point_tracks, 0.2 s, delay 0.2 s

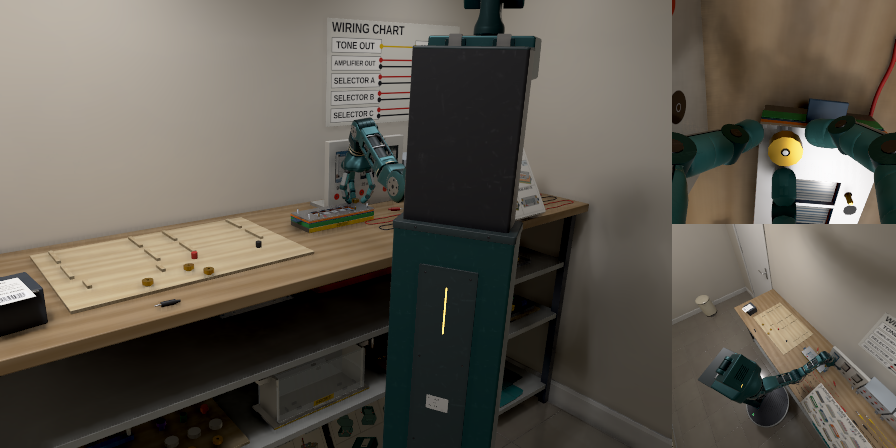R 63 -85 1799, -2 96 29, 23 29 -93, 35, tips 0 -25 153, 22 13 152, -23 13 152. Base. Camera 503, 2 -96 -29
0: (355.4, 160.6, 1.764)
1: (352.0, 195.0, 1.825)
2: (356.5, 199.1, 1.774)
3: (0.000, -0.025, 0.153)
4: (0.022, 0.013, 0.152)
5: (-0.023, 0.013, 0.152)
base: (0.000, 0.000, 0.000)

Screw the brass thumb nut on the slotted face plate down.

0: (355.3, 160.5, 1.764)
1: (352.3, 195.2, 1.820)
2: (356.1, 198.7, 1.778)
3: (0.000, -0.021, 0.153)
4: (0.018, 0.010, 0.152)
5: (-0.018, 0.011, 0.152)
